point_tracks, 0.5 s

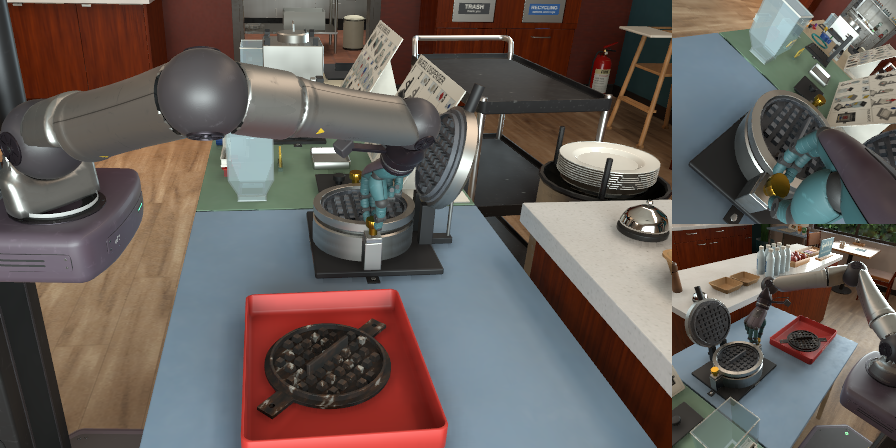R 69 -9 1098, -3 90 43, -24 -42 87, 20, tips 14 30 124, 24 65 125, 7 65 124, -10 40 61, -21 40 55. Base. Camera 581, 2 -90 -44
0: (377.4, 154.0, 1.046)
1: (377.1, 222.7, 1.081)
2: (370.4, 213.3, 1.116)
3: (0.014, 0.030, 0.124)
4: (0.024, 0.065, 0.125)
5: (0.007, 0.065, 0.124)
6: (-0.010, 0.040, 0.061)
7: (-0.021, 0.040, 0.055)
base: (0.000, 0.000, 0.000)

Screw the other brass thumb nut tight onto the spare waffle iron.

0: (376.1, 154.4, 1.047)
1: (367.5, 220.1, 1.091)
2: (377.4, 216.3, 1.107)
3: (0.018, 0.049, 0.117)
4: (0.022, 0.055, 0.122)
5: (0.006, 0.057, 0.122)
6: (-0.010, 0.041, 0.057)
7: (-0.021, 0.041, 0.052)
